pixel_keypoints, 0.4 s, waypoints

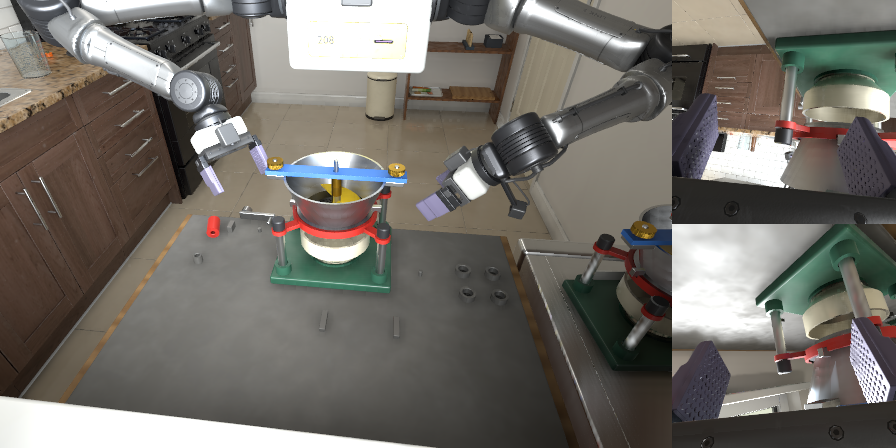R -182 -90 771, 43 89 16, 75 -45 49, 94. L 186 -52 735, -57 39 73, -51 52 -68, 93. Base. Camera 549, 0 -79 -61

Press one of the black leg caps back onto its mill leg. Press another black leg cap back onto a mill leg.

R384348513394449503438413522 L656407500589479500610435500 B500500500
